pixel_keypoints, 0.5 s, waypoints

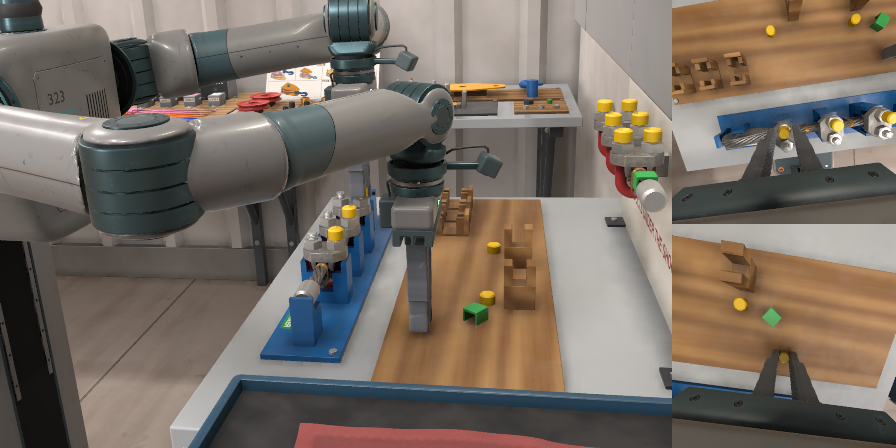R 107 117 964, 6 94 32, -20 33 -92, 20. L 38 -60 1211, 6 94 32, -21 33 -92, 32. Camera 447, -6 -94 -33

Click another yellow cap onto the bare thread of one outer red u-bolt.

R581499499584627490582638509 L519314495
